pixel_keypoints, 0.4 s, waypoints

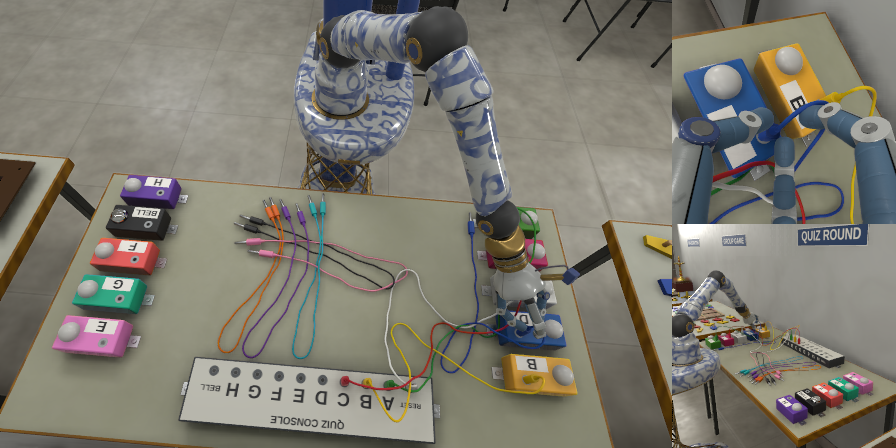R 400 206 739, 41 86 29, -82 49 -30, 24, tips 0 -19 146, 19 12 146, -16 10 146. Base. Camera 844, 3 -49 -87

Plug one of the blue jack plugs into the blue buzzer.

R678577501701638502685659500t500499501i498499500m499500500 B500500500
